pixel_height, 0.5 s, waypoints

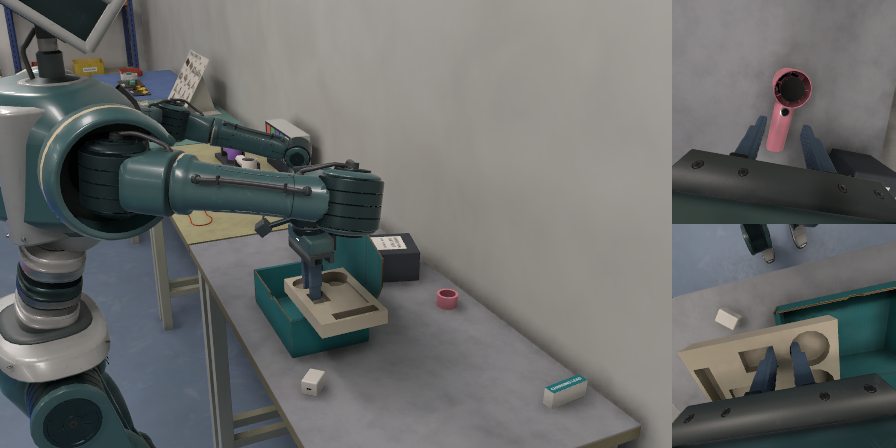R -48 573 1127, 1 100 -1, -40 1 92, 20. L -74 625 1569, 8 98 18, 98 -11 15, 48. Base. Camera 706, 0 36 93, 100 1 0

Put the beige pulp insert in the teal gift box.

R290260132500502500497 L307227081 B500500500
